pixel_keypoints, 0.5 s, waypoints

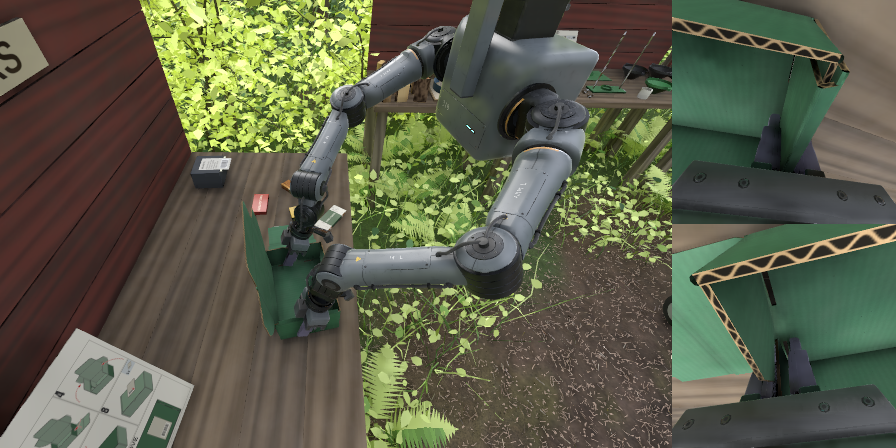R -151 111 1046, -37 71 61, 21 70 -68, 16. L -88 277 878, -35 71 61, 24 69 -68, 13. Base. Camera 855, 2 -70 -72

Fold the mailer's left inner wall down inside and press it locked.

R463512500451547495452555506 L480615500467659505465649495 B500500500
